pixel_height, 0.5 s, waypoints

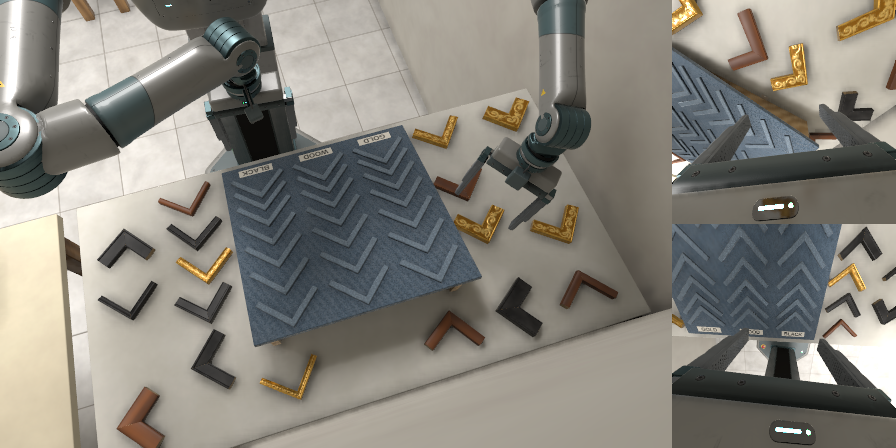R -175 813 519, 0 100 0, -98 0 -20, 128. L 318 924 407, -24 96 -15, 81 11 -57, 128. Base. Camera 1086, -2 93 37, 100 2 0

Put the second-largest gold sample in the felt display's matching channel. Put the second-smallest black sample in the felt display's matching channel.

R259136272500500500500 L509199152518492473500
